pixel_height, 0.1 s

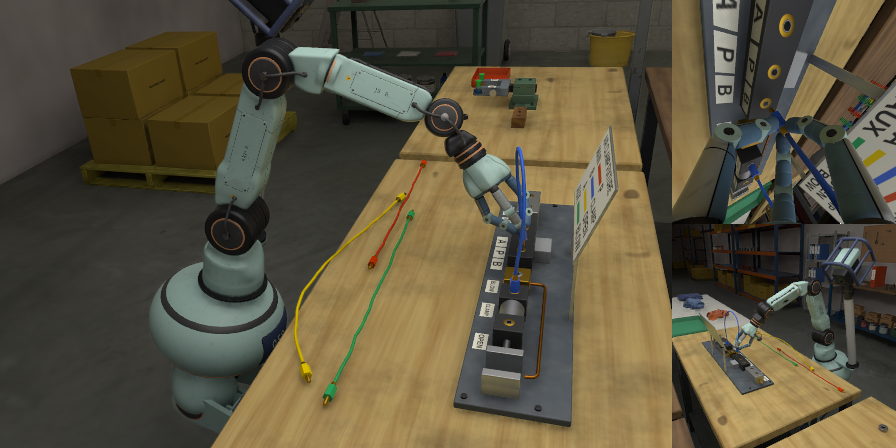R 308 599 1108, 53 78 -34, 65 -63 -43, 9, tips 0 -15 146, 10 5 146, -10 5 146. Base. Camera 706, -3 46 89, 100 8 0

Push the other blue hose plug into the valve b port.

R519226102506500509491t500505498i491496495m510497495 B500500500
